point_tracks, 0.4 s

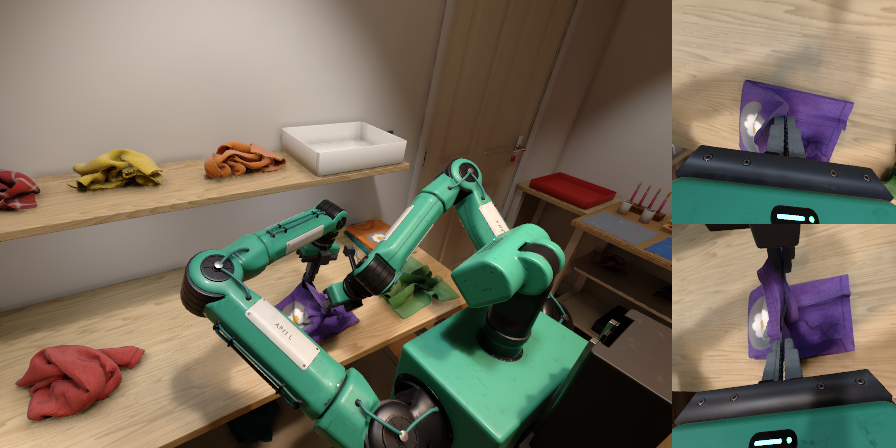R -18 213 896, -50 48 72, 78 -10 61, 4. L -77 155 988, -29 85 45, 84 0 55, 3. Base. Camera 757, 7 -86 -51
0: (352.3, 287.3, 0.810)
1: (324.5, 304.1, 0.888)
2: (331.6, 301.9, 0.903)
10: (319.8, 242.2, 0.935)
11: (312.2, 275.5, 0.994)
12: (305.4, 276.1, 0.982)
base: (0.000, 0.000, 0.000)

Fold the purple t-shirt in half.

0: (366.3, 291.1, 0.852)
1: (332.3, 308.9, 0.911)
2: (338.6, 307.1, 0.931)
10: (333.0, 248.5, 0.976)
11: (318.9, 281.4, 1.021)
12: (312.1, 280.9, 1.005)
